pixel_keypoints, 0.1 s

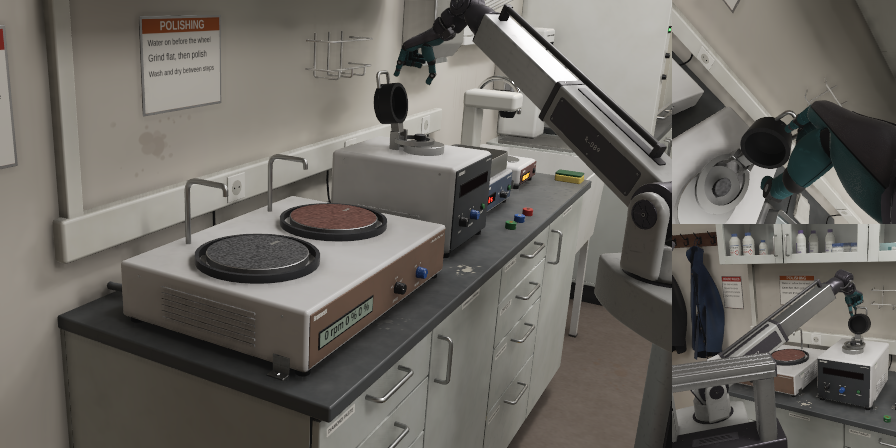R 203 -392 2015, -9 87 49, -90 -28 33, 47, tips 15 2 122, 15 93 122, 6 36 87, -8 32 78, -18 32 70. Camera 661, 3 -95 -30

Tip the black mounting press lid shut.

R571198509576271504551260509t500500500i500500500m500500500r500500500l500500500
